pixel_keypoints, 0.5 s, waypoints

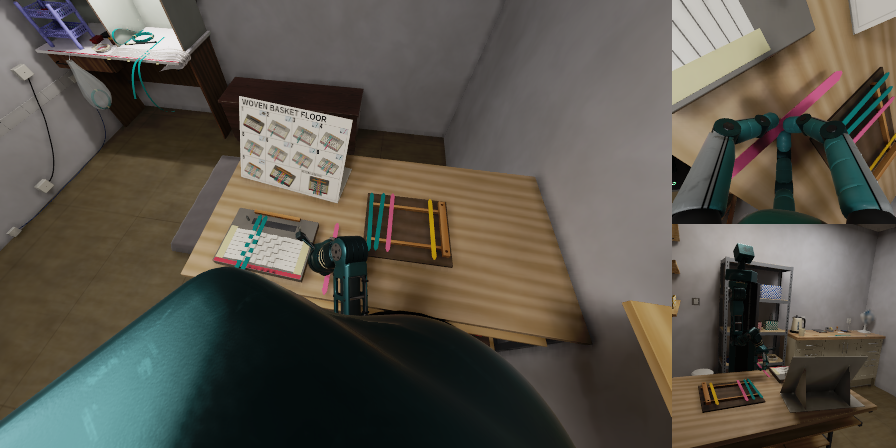R -14 95 771, 10 5 99, 93 -36 -7, 9, tips 0 -16 152, 7 4 148, -13 7 152. Base. Head 44 58. Camera 766, 0 -53 -85

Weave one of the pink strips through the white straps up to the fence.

R419605417433591430440588430t500505497i500500500m506496497 B500500500
